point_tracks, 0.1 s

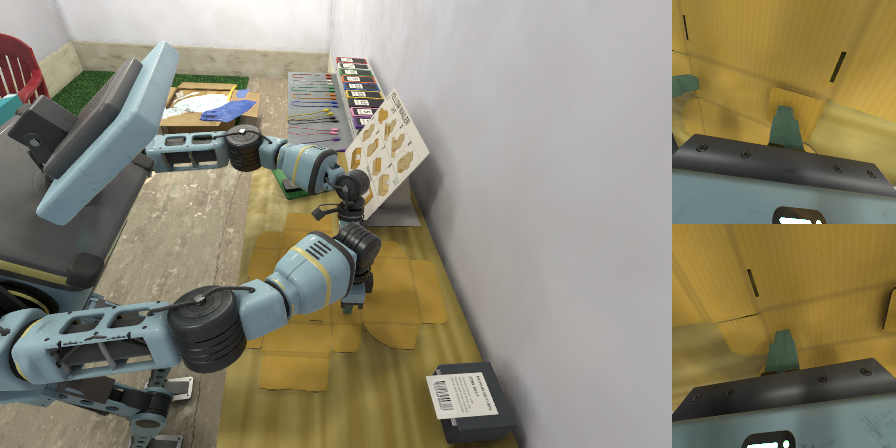R 27 198 824, -8 76 65, 0 -65 76, 0. L 26 96 944, -8 92 38, -1 -38 92, 0. Base. Camera 1582, 7 -73 -68
0: (352.0, 273.2, 0.746)
1: (346.5, 310.6, 0.816)
2: (346.4, 303.5, 0.831)
10: (348.6, 217.2, 0.898)
11: (344.4, 256.7, 0.953)
12: (344.6, 260.3, 0.934)
base: (0.000, 0.000, 0.000)

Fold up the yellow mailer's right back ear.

0: (353.0, 291.6, 0.712)
1: (347.1, 328.9, 0.783)
2: (346.9, 321.2, 0.798)
10: (348.6, 218.1, 0.899)
11: (344.3, 257.5, 0.954)
12: (344.6, 261.1, 0.935)
